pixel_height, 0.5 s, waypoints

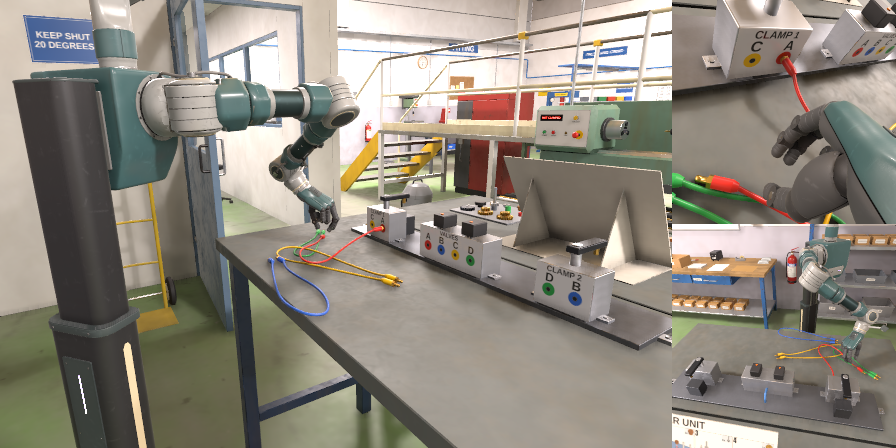R -46 354 1306, 4 98 20, 95 2 -32, 25, tips 15 27 125, 24 66 125, 6 67 126, -10 40 66, -22 39 60. Base. Camera 415, -1 26 97, 100 2 0

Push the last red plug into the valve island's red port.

R321231031476482506499t500500500i500500500m500500500r500500500l500500500 B500500500
